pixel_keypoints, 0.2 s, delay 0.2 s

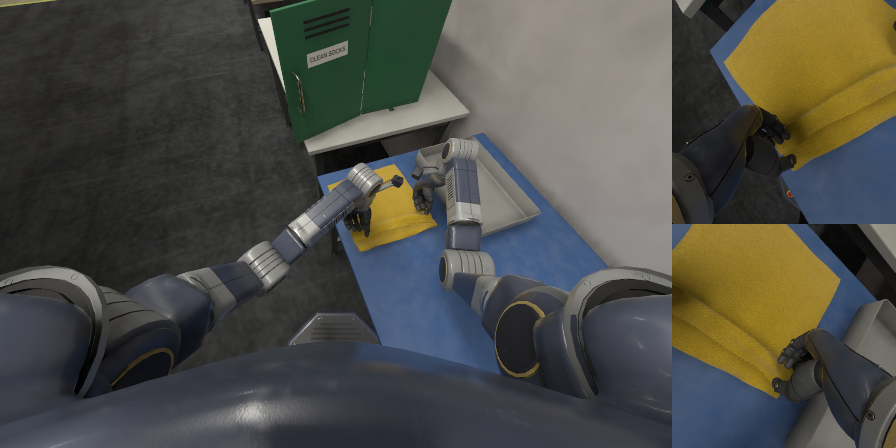R 300 -52 769, 15 85 50, -27 -45 85, 23, tips 15 28 124, 21 66 125, 4 66 125, -12 66 121, -28 68 110. L 92 18 733, 21 84 50, 28 44 -85, 24, tips 15 -27 125, 21 -66 126, 4 -66 126, -12 -67 122, -28 -69 109. Base. Head 0 62. Camera 715, 0 -47 -88

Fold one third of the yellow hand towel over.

R588426494591482486582471502t500491500i500509500m500509500r500509500l500510500 L521459494531515487524502502t500508500i500492500m500492500r500492500l500492500 B500500500 E500499
